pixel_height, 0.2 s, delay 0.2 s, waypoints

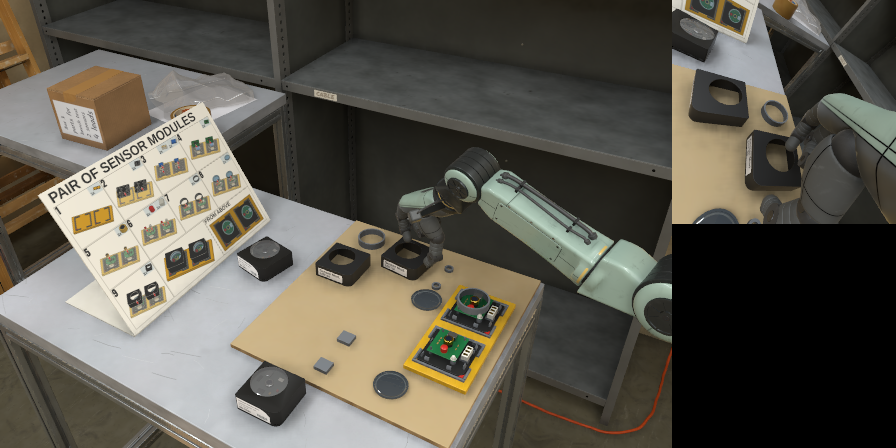R 133 756 976, 0 100 1, -40 -1 92, 42, tips 20 14 142, 19 98 143, 8 53 90, -14 48 80. Base. Camera 829, -2 58 82, 100 3 0

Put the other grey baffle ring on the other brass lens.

R389228073501506501499t500500500i501500500m500501499r500500500 B501500500
